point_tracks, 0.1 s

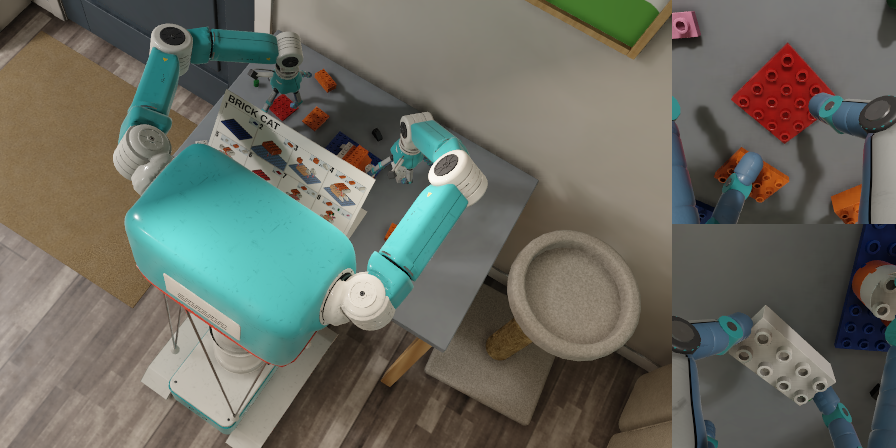R 172 -146 1901, -11 39 91, -23 -90 36, 57, tips 0 -34 122, 85 0 117, 0 36 123, -84 0 118. L -141 -347 1960, -11 39 92, -73 -66 19, 46, tips 0 30 123, 92 0 112, 0 -30 123, -96 0 108. Base. Camera 1732, 11 -39 -92
0: (408.8, 145.9, 1.792)
1: (403.6, 180.7, 1.887)
2: (396.0, 155.5, 1.915)
3: (0.000, -0.034, 0.122)
4: (0.085, 0.000, 0.117)
5: (0.000, 0.036, 0.123)
6: (-0.084, 0.000, 0.118)
10: (285.8, 71.2, 1.850)
11: (275.2, 89.1, 1.966)
12: (292.5, 104.1, 1.954)
13: (0.000, 0.030, 0.123)
14: (0.092, 0.000, 0.112)
15: (0.000, -0.030, 0.123)
16: (-0.096, 0.000, 0.108)
base: (0.000, 0.000, 0.000)

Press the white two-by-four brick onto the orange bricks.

0: (394.8, 135.6, 1.774)
1: (386.6, 169.0, 1.871)
2: (386.0, 148.3, 1.896)
3: (0.000, -0.004, 0.108)
4: (0.082, 0.000, 0.118)
5: (0.000, -0.007, 0.100)
6: (-0.080, 0.000, 0.120)
10: (285.9, 71.1, 1.850)
11: (275.3, 89.0, 1.966)
12: (292.5, 103.9, 1.953)
14: (0.096, 0.000, 0.108)
